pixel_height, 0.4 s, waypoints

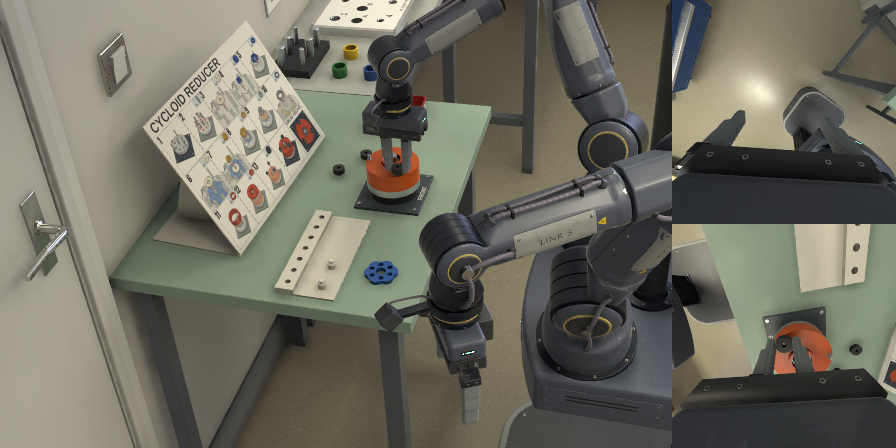R 17 1086 1586, 0 100 0, -92 0 38, 24. L 69 986 928, 0 100 0, -19 0 98, 110. Base. Camera 1186, -6 61 79, 100 9 0

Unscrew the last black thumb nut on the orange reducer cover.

R397163101499400500489 L456380200500500500500 B500500500
